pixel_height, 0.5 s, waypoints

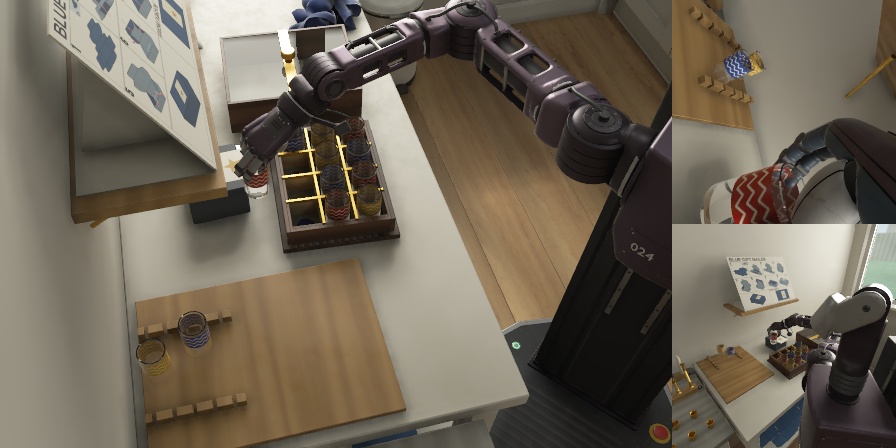R -139 947 857, -42 90 8, -59 -21 -78, 38, tips 12 13 104, 20 63 105, 5 63 105, -9 35 47, -18 35 43. Base. Camera 1102, 0 79 61, 100 0 0

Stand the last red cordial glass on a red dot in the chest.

R291128153500492499485t501516497i499493499m500492498r500500499l500500500 B500500500
